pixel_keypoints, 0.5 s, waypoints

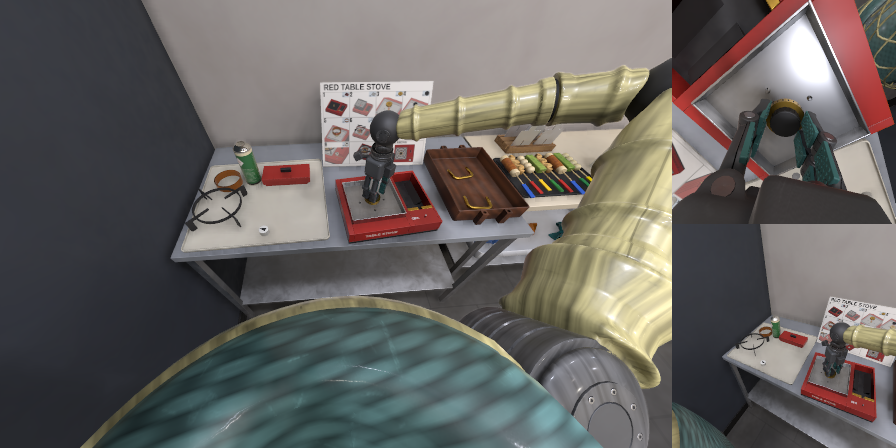R 132 -113 777, 0 60 80, -66 60 -46, 44. Head -17 53. Camera 654, 0 -61 -80

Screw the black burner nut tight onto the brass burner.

R542408500543446492530454509
